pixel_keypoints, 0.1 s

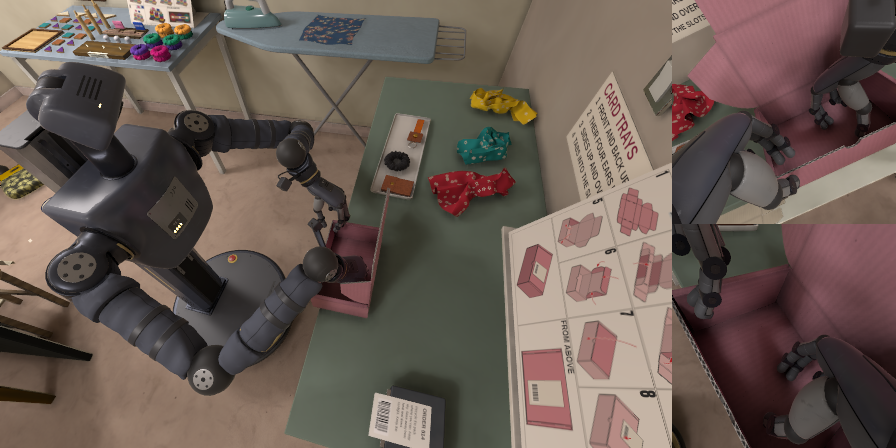R 20 138 851, -21 43 87, 94 -16 31, 48, tips 15 14 124, 23 78 125, 6 75 123, -10 40 66, -21 39 60. L -15 2 864, -1 78 63, -97 -16 19, 20, tips 15 -29 124, 24 -64 126, 6 -64 126, -10 -40 62, -22 -39 55. Base. Camera 1605, -6 -56 -83

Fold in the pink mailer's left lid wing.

R518556512493580507518573512t500501500i500501500m500505503r500500500l500500500 L498431486492486487502489488t500499500i500501500m500502500r500500502l501500503
